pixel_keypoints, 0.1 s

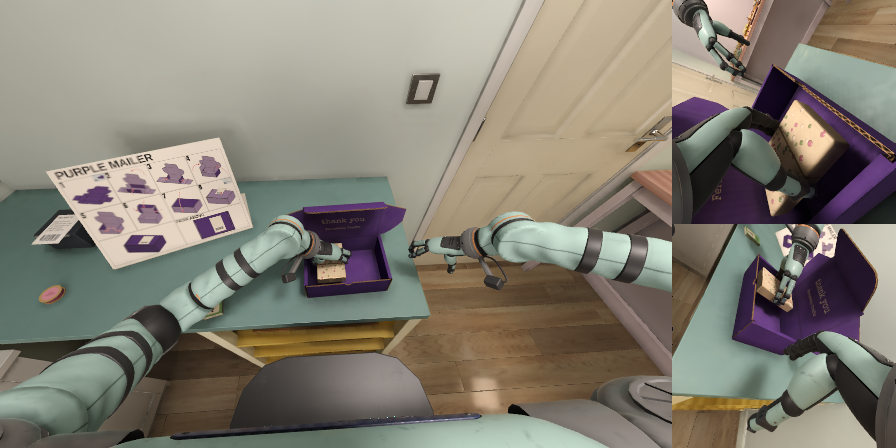R 241 96 572, 4 57 82, -87 -38 31, 81, tips 13 -10 103, 17 88 105, 4 90 105. L -16 106 631, -3 42 91, -100 7 -6, 72, tips 13 3 105, 18 -83 105, 4 -82 105. Base. Head -3 49. Camera 622, 0 -63 -77

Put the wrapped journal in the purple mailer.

R610518499613568499574542500t500500500i500501499m500500499 L494543545480562538507559537t500483501i500511502m500507500 B500500500
